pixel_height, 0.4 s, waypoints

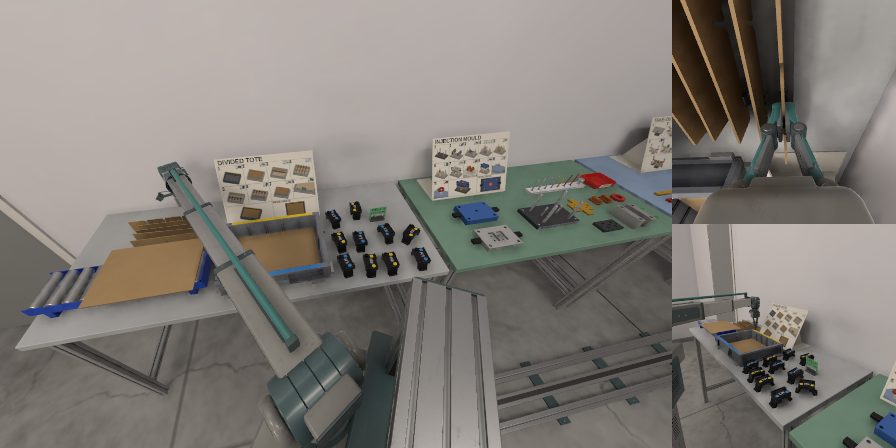R -634 750 811, 0 100 0, -20 0 98, 2. Base. Camera 799, 0 70 71, 100 0 0

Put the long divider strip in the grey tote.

R189202128500500500498 B500500500
